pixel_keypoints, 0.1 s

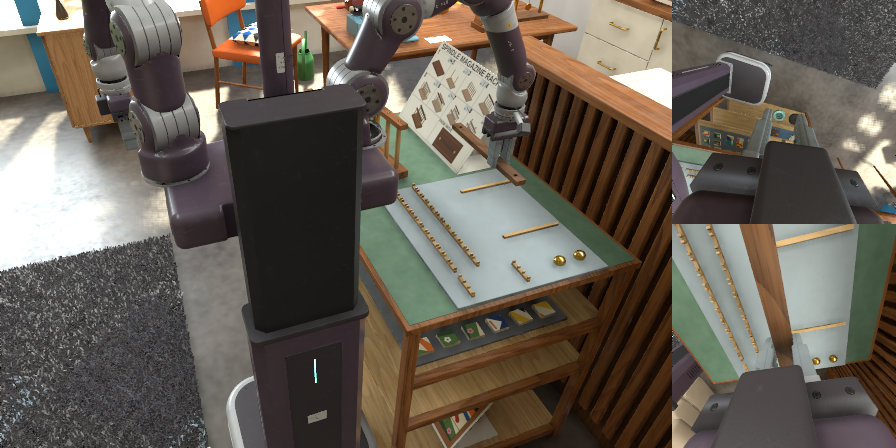R 407 -161 1339, 1 78 62, 94 -21 25, 25. L -477 -194 1236, 0 78 62, -44 -56 70, 34. Base. Camera 908, -1 -79 -62

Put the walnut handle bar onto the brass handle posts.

R652317497640384499647383495 L281301500293366500297381500 B500500500
